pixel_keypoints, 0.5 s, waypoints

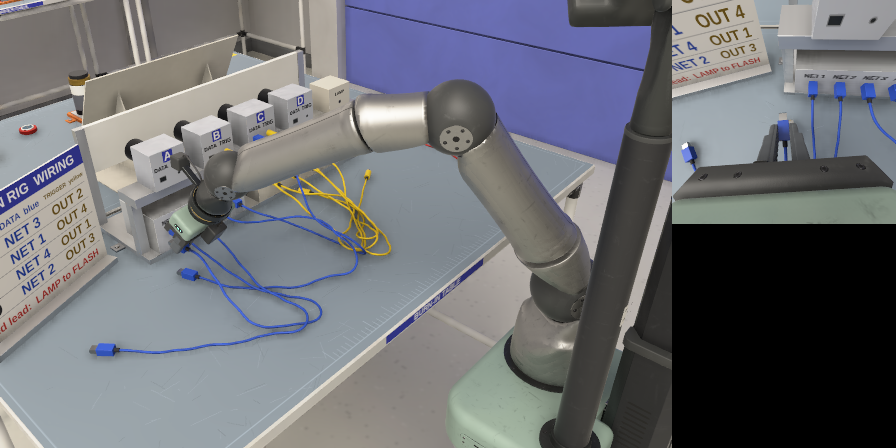R -275 33 1171, -49 49 72, 56 -46 69, 15. Base. Camera 752, -2 -84 -54

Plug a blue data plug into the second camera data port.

R406379554381434561389427550 B500500500
